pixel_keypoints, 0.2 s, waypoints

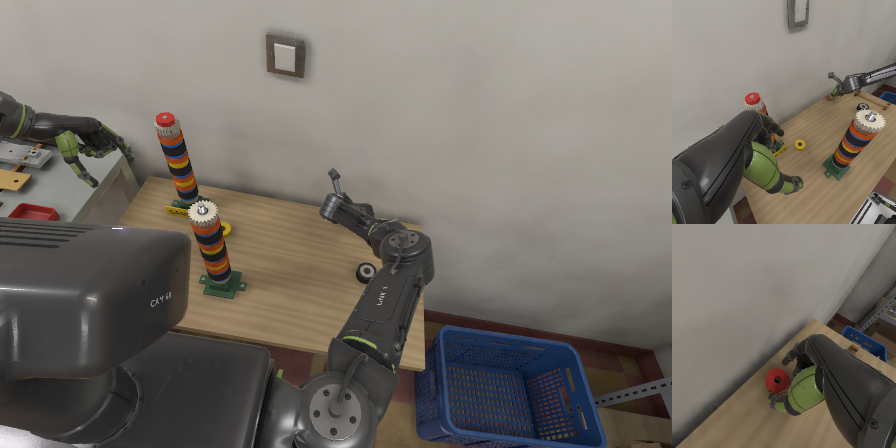R 56 -18 1085, -20 24 95, 97 -10 23, 32, tips 15 14 124, 15 79 126, 6 44 74, -10 40 66, -21 39 60. L -444 -111 683, 33 73 60, -45 68 -58, 48, tips 15 -4 125, 15 -90 126, 6 -43 74, -10 -41 66, -22 -39 59. Base. Camera 868, 13 -60 -79

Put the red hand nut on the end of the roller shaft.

R527477507510494507523492505t500504500i500494500m500500500r500500500l500500500 L227331500262429503288401497t500500500i500499500m500500499l501500500
